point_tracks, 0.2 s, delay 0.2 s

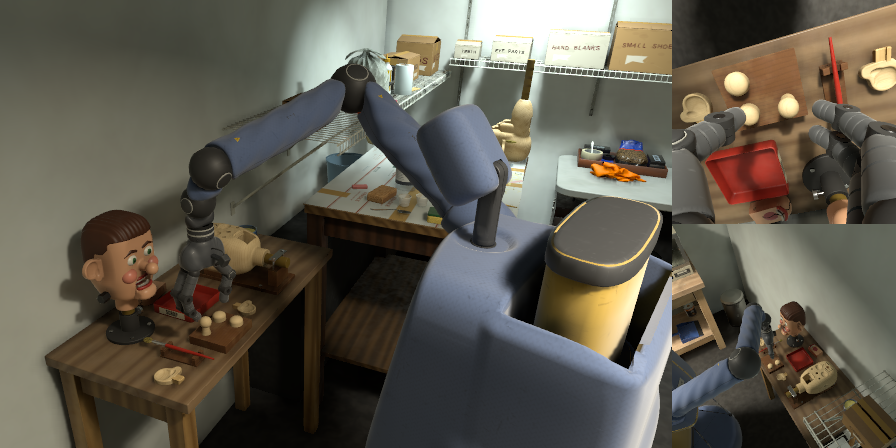R -311 191 1299, -3 92 40, -64 29 -71, 70, tips 0 -53 177, 15 40 178, -15 40 178. Base. Camera 813, 3 -91 -41
0: (201.8, 258.2, 1.251)
1: (220.1, 295.6, 1.331)
2: (189.4, 310.4, 1.267)
3: (0.000, -0.053, 0.177)
4: (0.015, 0.040, 0.178)
5: (-0.015, 0.040, 0.178)
base: (0.000, 0.000, 0.000)

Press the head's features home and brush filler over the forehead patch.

0: (201.8, 258.3, 1.251)
1: (216.1, 297.7, 1.322)
2: (193.7, 308.3, 1.276)
3: (0.000, -0.035, 0.177)
4: (0.015, 0.031, 0.178)
5: (-0.015, 0.031, 0.178)
